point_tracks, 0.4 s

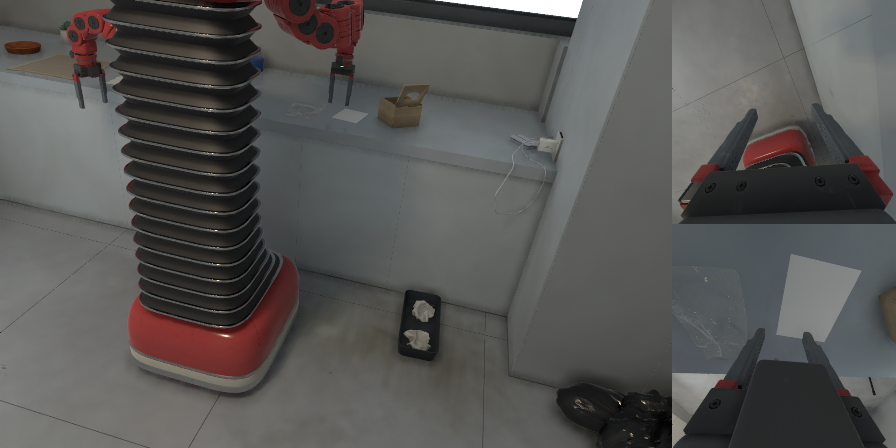R 11 -465 1921, -13 92 36, 94 23 -24, 56. L -869 -437 1818, -9 85 52, 55 -40 74, 80. Camera 1290, 9 -85 -52
0: (342.0, 67.4, 1.877)
1: (328.4, 98.5, 1.930)
2: (347.3, 101.8, 1.912)
10: (86.9, 67.3, 1.755)
11: (104.9, 98.1, 1.855)
12: (79.8, 104.3, 1.781)

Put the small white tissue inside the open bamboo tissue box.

0: (354.3, 76.7, 1.892)
1: (341.2, 106.4, 1.959)
2: (359.3, 110.5, 1.935)
10: (87.0, 67.3, 1.755)
11: (105.0, 98.1, 1.855)
12: (79.9, 104.2, 1.781)
